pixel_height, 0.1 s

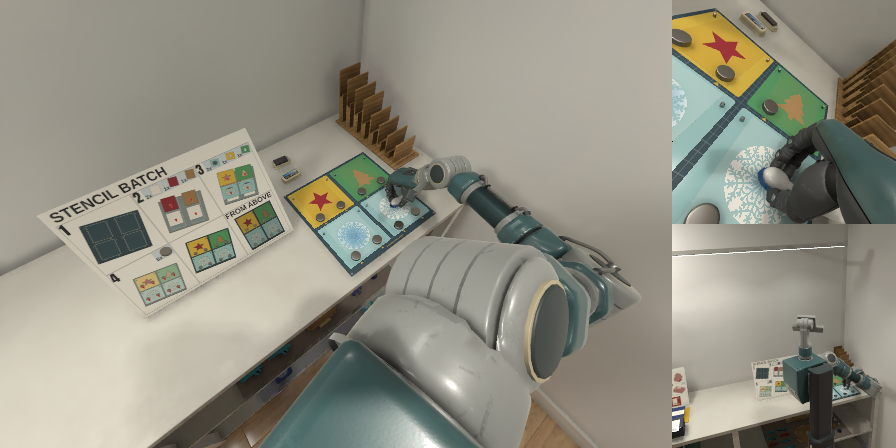R 181 650 510, 0 100 0, -62 0 79, 16, tips 15 27 125, 25 58 126, 6 57 124, -10 43 56, -22 42 51. Base. Head -49 57. Camera 673, 0 84 54, 100 0 0

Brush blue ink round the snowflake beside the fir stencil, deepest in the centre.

R390200021500500500485t505526491i496483492m500493497r500500500l501500501 B500500500
